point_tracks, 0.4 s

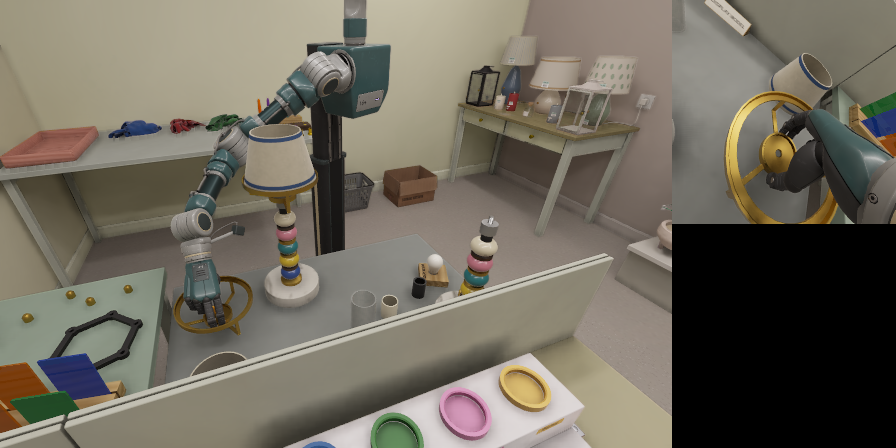R -290 217 801, 1 86 51, 34 48 -81, 61, tips 15 8 124, 24 84 126, 6 84 125, -10 42 56, -22 42 51. Base. Camera 659, -1 -86 -52
0: (205.9, 273.7, 0.739)
1: (215.5, 300.9, 0.834)
2: (217.2, 324.2, 0.768)
3: (0.015, 0.008, 0.124)
4: (0.024, 0.084, 0.126)
5: (0.006, 0.084, 0.125)
6: (-0.010, 0.042, 0.056)
7: (-0.022, 0.042, 0.051)
base: (0.000, 0.000, 0.000)

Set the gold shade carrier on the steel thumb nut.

0: (206.4, 272.6, 0.739)
1: (216.1, 301.8, 0.828)
2: (217.5, 320.8, 0.774)
3: (0.016, 0.032, 0.121)
4: (0.023, 0.071, 0.125)
5: (0.006, 0.072, 0.123)
6: (-0.010, 0.043, 0.056)
7: (-0.021, 0.042, 0.051)
base: (0.032, 0.058, -0.116)
